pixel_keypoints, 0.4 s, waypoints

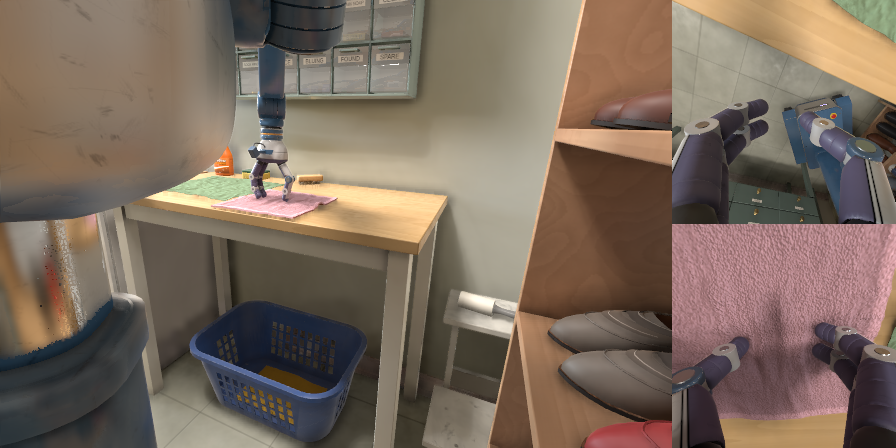R -179 -84 914, -5 97 26, -90 -15 41, 64, tips 0 -44 145, 12 38 147, -12 37 146. L -573 -177 860, 3 96 29, 100 0 -8, 31, tips 0 25 146, 12 -23 147, -12 -23 147. Camera 1019, 2 -96 -29

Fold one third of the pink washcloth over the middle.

R438379482448448489431444478t500515500i500488500m500488500 L294335520311403504301405530t500500500i500500500m500500500
